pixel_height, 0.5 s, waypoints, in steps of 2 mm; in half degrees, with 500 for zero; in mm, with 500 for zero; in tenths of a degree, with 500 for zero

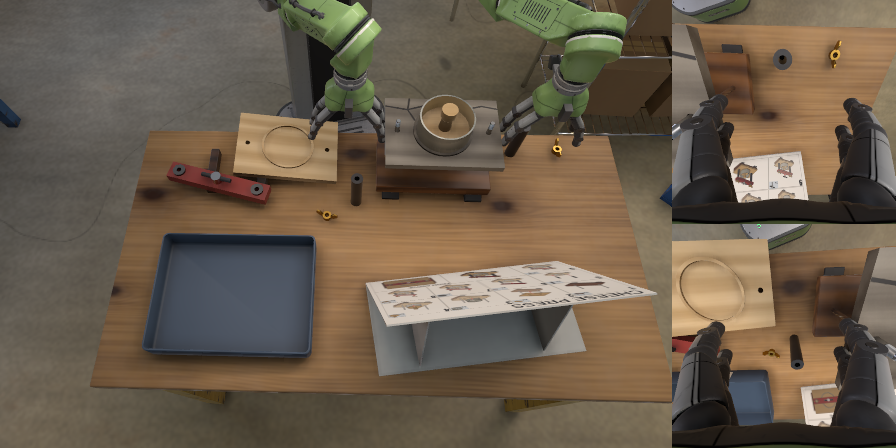R 12 806 595, -2 100 0, 100 2 -5, 126, tips 19 -74 147, 18 70 148, -18 71 148, -18 -74 147. L 408 809 580, 3 100 0, 100 -3 -4, 126, tips 18 75 146, 18 -71 148, -18 -71 148, -18 74 147. Base. Camera 1790, -2 91 42, 100 2 0

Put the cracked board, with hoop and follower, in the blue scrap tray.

R350114514499499498499t500500500i500527485m500524487r500500500 L542119513500501503499t500500501i500475487m500476487r500500500 B500500500
